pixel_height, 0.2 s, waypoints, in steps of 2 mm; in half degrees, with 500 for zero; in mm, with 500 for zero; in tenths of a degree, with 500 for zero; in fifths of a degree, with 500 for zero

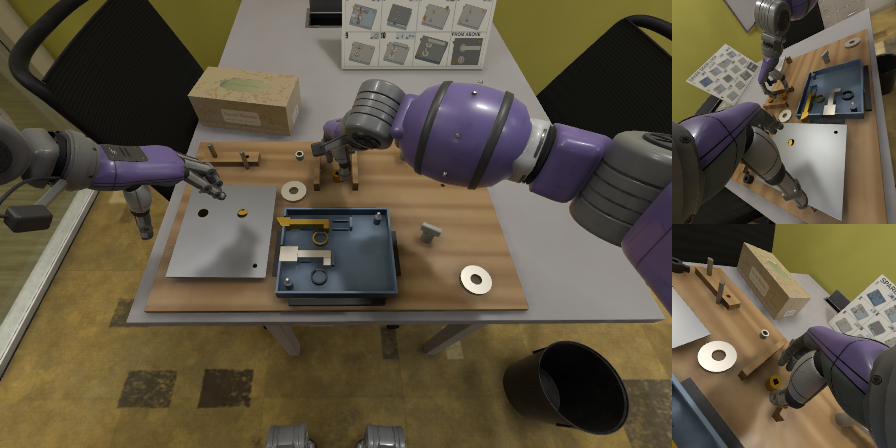R 4 453 425, 0 100 0, -33 0 94, 40, tips 15 19 125, 24 74 125, 6 74 125, -10 40 66. L -232 376 259, 0 100 0, -76 0 -65, 96, tips 15 12 123, 21 -106 124, 4 -106 125, -13 -107 122. Base. Head 0 58. Camera 1246, 0 85 53, 100 0 0

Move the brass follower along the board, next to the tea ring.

R337170389500500500493t500505500i500496500m500496500r500501499 L183210435
